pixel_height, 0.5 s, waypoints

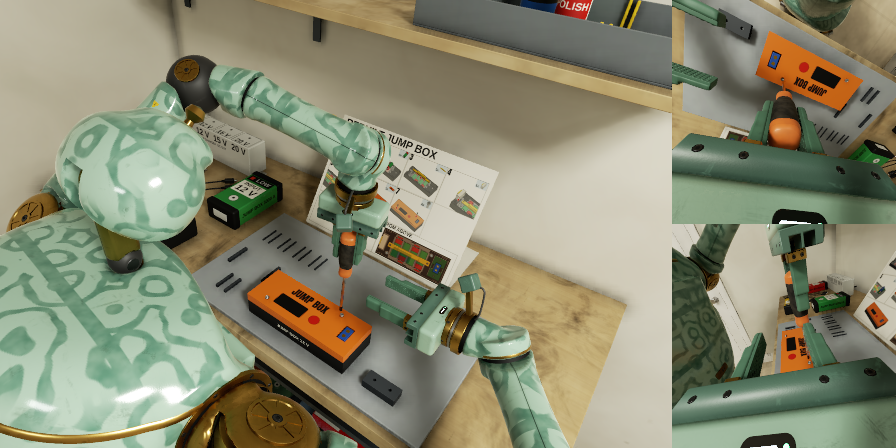R 109 582 569, -80 6 59, 60 1 80, 50. L 50 570 653, -3 100 2, -89 -3 45, 29. Base. Camera 804, 3 61 79, 100 -5 0

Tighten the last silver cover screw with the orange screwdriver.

R382292222500500500500 L348257223500500500471 B500500500
